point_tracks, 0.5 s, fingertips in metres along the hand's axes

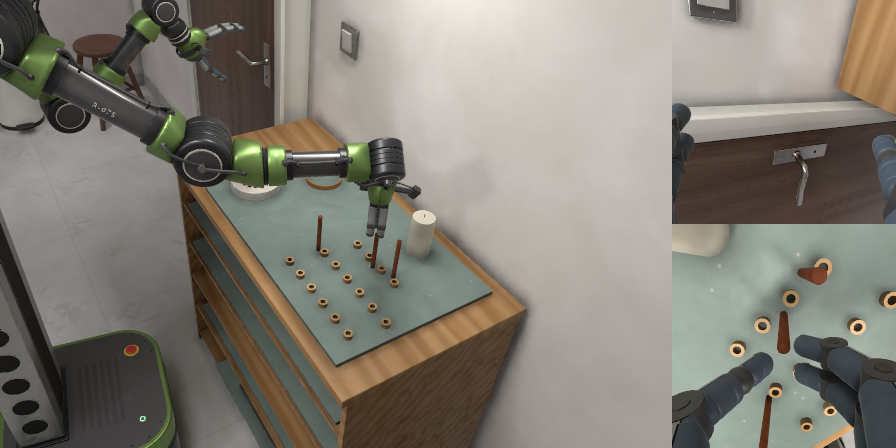R 91 7 1315, -6 77 63, -12 62 -78, 15, tips 0 -17 145, 12 16 147, -12 15 147. L -297 -478 1613, 74 0 67, -37 84 40, 126, tips 0 75 145, 12 -74 147, -12 -74 147. Base. Camera 1825, 6 -77 -63
0: (380.6, 182.9, 1.240)
1: (375.3, 221.4, 1.328)
2: (374.3, 230.8, 1.302)
3 thumb: (0.000, -0.017, 0.145)
4 index: (0.012, 0.016, 0.147)
5 middle: (-0.012, 0.015, 0.147)
10: (189.6, 42.7, 1.532)
11: (221.2, 76.3, 1.642)
12: (236.5, 26.3, 1.583)
13 thumb: (0.000, 0.075, 0.145)
14 index: (0.012, -0.074, 0.147)
15 middle: (-0.012, -0.074, 0.147)
base: (0.000, 0.000, 0.000)

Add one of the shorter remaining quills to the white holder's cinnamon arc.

0: (379.6, 188.8, 1.250)
1: (374.3, 227.2, 1.337)
2: (373.4, 235.3, 1.314)
3 thumb: (0.000, -0.015, 0.145)
4 index: (0.012, 0.013, 0.146)
5 middle: (-0.012, 0.012, 0.146)
10: (189.6, 42.7, 1.532)
11: (221.2, 76.4, 1.642)
12: (236.5, 26.3, 1.583)
